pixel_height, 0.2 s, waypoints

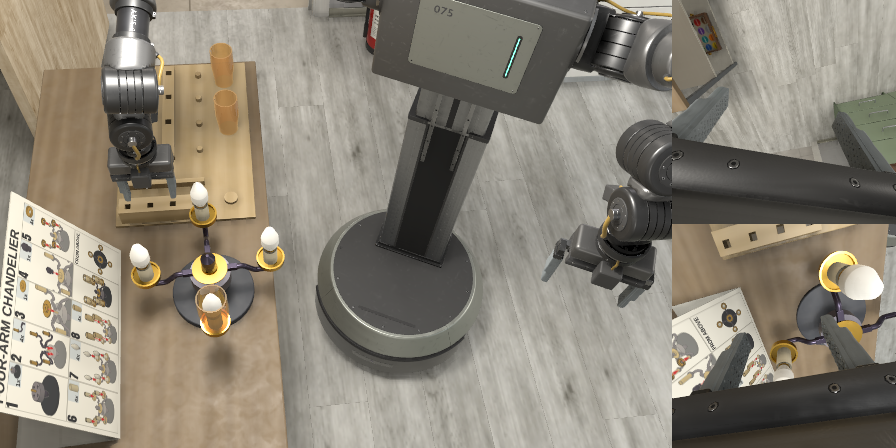R -291 1119 756, 0 100 0, 99 0 13, 75. L 447 924 480, 0 100 0, 94 0 -34, 110. Base. Camera 1369, 5 85 53, 100 -6 0

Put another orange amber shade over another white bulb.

R151174231500500500500 L585285444 B500500500
